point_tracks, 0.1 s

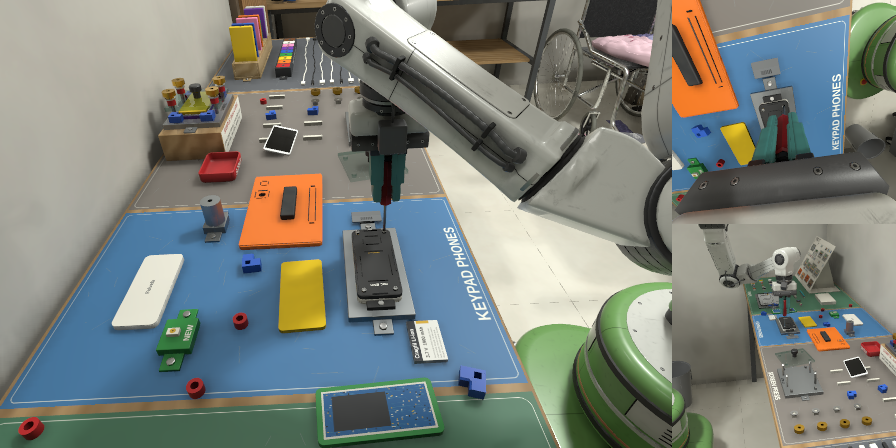R 69 -48 565, 4 79 61, 100 -6 0, 15. Base. Camera 1208, -4 -79 -61
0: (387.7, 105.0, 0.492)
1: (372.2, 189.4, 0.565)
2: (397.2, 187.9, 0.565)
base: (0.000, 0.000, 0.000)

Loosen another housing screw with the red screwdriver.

0: (387.7, 101.2, 0.489)
1: (377.7, 186.6, 0.561)
2: (391.8, 185.0, 0.563)
